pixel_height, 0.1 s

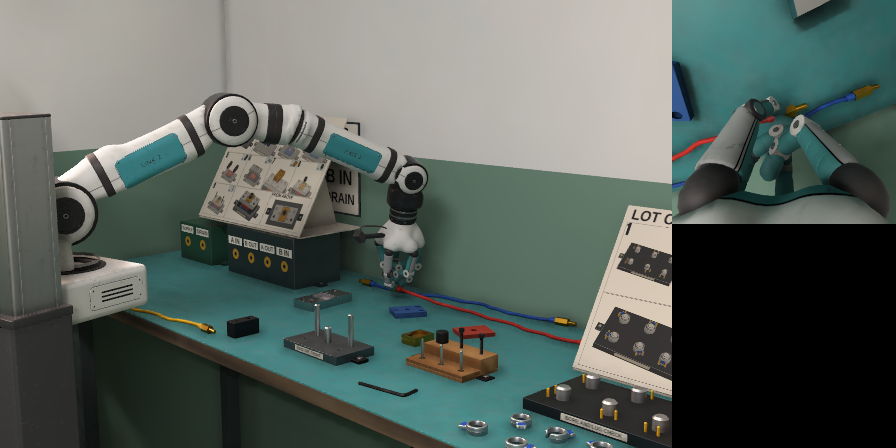R 123 497 2011, -10 98 19, 53 -11 84, 2, tips 0 -9 145, -22 7 86, -2 -4 129, -7 12 145, 14 5 110. Base. Camera 531, 0 18 98, 100 1 0

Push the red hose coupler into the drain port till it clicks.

R388264073500522501498t500510493i502500507m493491488r505489493l506502487 B500500500
